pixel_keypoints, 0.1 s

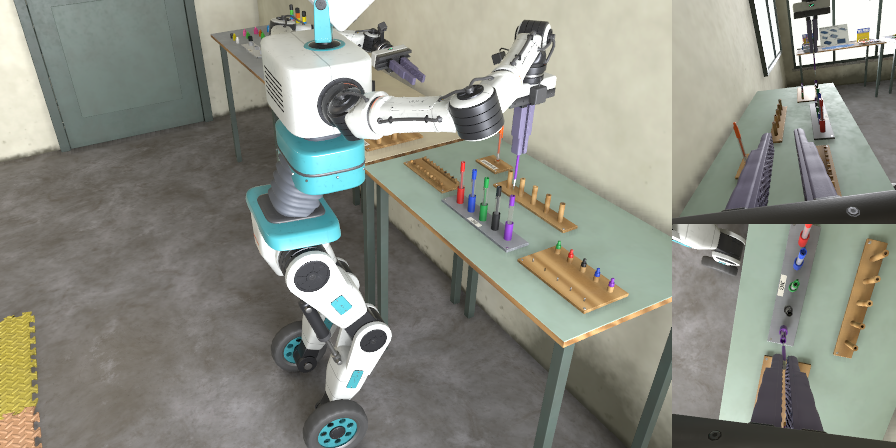R 426 -177 1411, 5 84 54, 87 -29 39, 5. L 252 -454 1894, 52 63 -58, -85 31 -42, 26. Base. Camera 890, -4 -84 -54

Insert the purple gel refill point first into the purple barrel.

R685321505675396504685391506 L557255500 B500500500
